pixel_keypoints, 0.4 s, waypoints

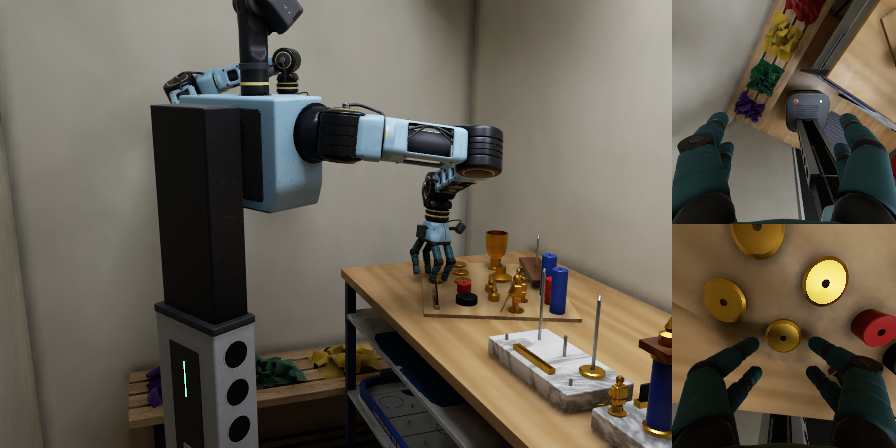R 239 122 1607, -9 98 19, 48 21 -85, 50, tips 19 -33 131, 19 33 131, -19 33 131, -19 -33 131. L -132 -228 1771, 1 97 23, 73 15 -67, 112, tips 19 66 131, 19 -66 131, -19 -66 131, -19 66 131. Base. Camera 534, -1 -97 -23

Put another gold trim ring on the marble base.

R598508502584571504602583500t500500500i500500500m500500500r500500500 B500500500
